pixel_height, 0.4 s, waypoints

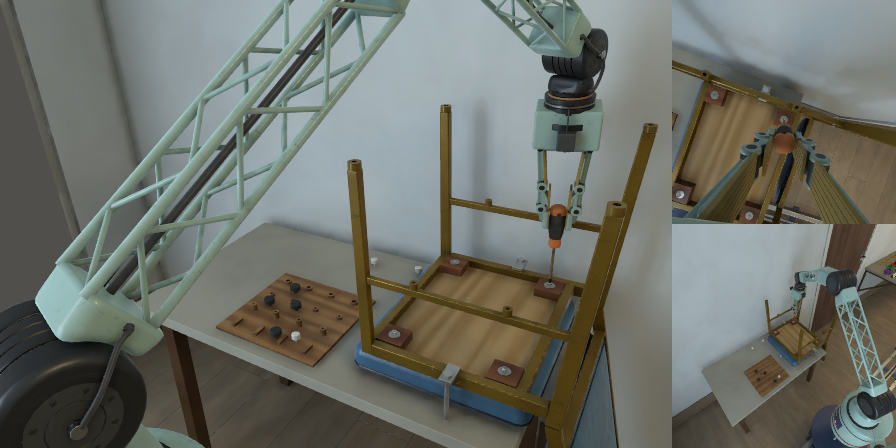R 437 519 1035, 5 100 5, 93 -3 -36, 32. Base. Camera 803, -2 44 90, 100 6 0

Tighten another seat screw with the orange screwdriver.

R554216282504577506468 B500500500
